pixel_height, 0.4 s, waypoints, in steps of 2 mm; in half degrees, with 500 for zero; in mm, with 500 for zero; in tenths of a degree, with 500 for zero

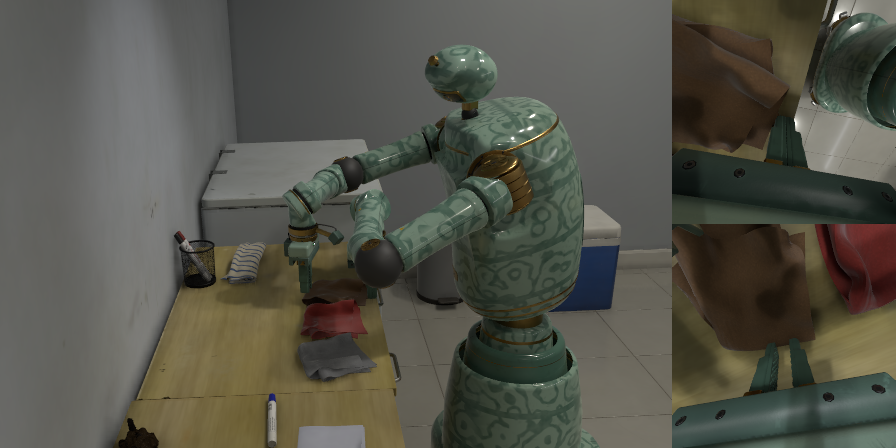R -90 698 1581, 0 100 2, -20 2 -98, 16. L 65 719 1576, 1 100 0, 100 -1 3, 0. Base. Camera 1482, -1 33 94, 100 3 0

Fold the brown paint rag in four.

R306292382499500500500 L371292381500500500505 B500500500
